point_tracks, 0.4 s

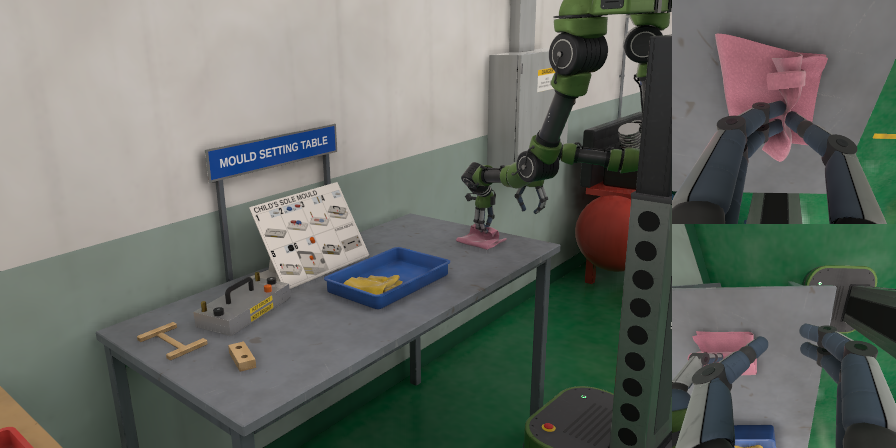R 734 -59 2405, 5 95 30, 76 16 -63, 35, tips 0 -26 146, 12 25 146, -12 25 146. L 574 17 2463, 5 95 30, 74 -24 62, 0, tips 0 9 145, 12 -6 147, -12 -6 147. Base. Camera 833, -5 -95 -30
0: (530.9, 176.2, 2.369)
1: (522.7, 206.2, 2.422)
2: (536.5, 208.3, 2.387)
3: (0.000, -0.026, 0.146)
4: (0.012, 0.025, 0.146)
5: (-0.012, 0.025, 0.146)
10: (484.2, 197.4, 2.427)
11: (485.2, 226.8, 2.469)
12: (482.1, 228.0, 2.457)
13: (0.000, 0.009, 0.145)
14: (0.012, -0.006, 0.147)
15: (-0.012, -0.006, 0.147)
base: (0.000, 0.000, 0.000)

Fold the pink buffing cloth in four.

0: (530.9, 176.2, 2.369)
1: (522.7, 206.2, 2.422)
2: (536.6, 208.3, 2.387)
3: (0.000, -0.027, 0.145)
5: (-0.012, 0.026, 0.146)
10: (476.3, 186.8, 2.381)
11: (477.5, 216.9, 2.423)
12: (474.3, 218.1, 2.411)
13: (0.000, -0.021, 0.126)
14: (0.012, 0.019, 0.133)
15: (-0.012, 0.018, 0.133)
